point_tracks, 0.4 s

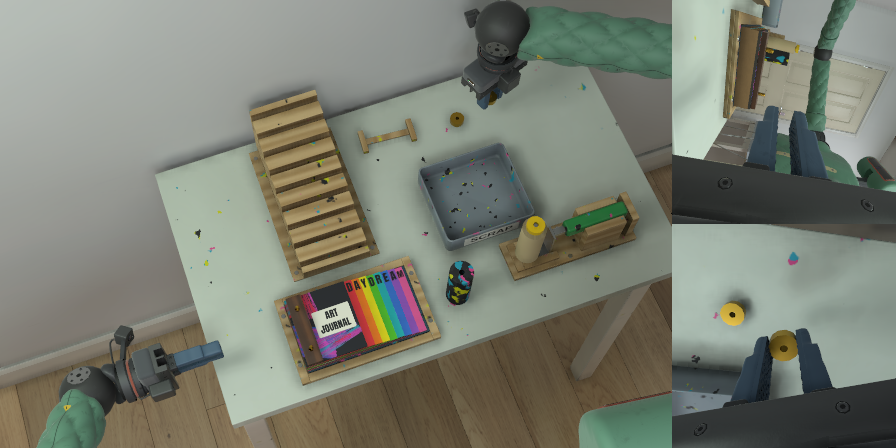R 272 -226 1891, 4 41 91, 77 -59 23, 23. L -193 202 1699, 94 -31 10, -3 -41 -91, 12. Base. Camera 1708, -4 -41 -91
0: (495.9, 58.0, 1.782)
1: (479.9, 102.2, 1.886)
2: (498.0, 88.5, 1.896)
10: (140.5, 374.8, 1.686)
11: (211.8, 346.9, 1.684)
12: (214.7, 353.0, 1.713)
base: (0.000, 0.000, 0.000)

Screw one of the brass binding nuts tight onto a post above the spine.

0: (496.1, 55.1, 1.774)
1: (485.1, 96.1, 1.881)
2: (493.5, 89.7, 1.886)
10: (140.4, 374.8, 1.686)
11: (211.7, 346.9, 1.684)
12: (214.5, 352.9, 1.713)
